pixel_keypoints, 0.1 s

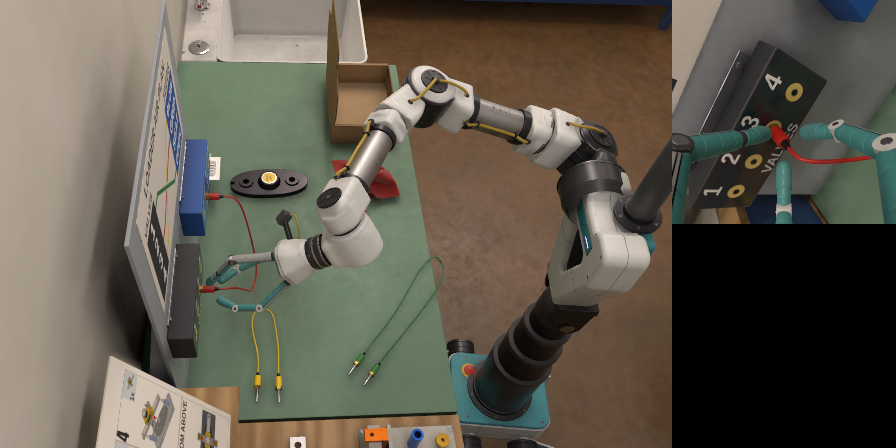R -222 119 1203, -88 32 34, 46 49 74, 33, tips 0 -21 200, 21 12 199, -21 12 199. Camera 1314, 7 -58 -81

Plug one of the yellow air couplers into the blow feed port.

R439562497378582498393599495t500499500i498499500m502499501
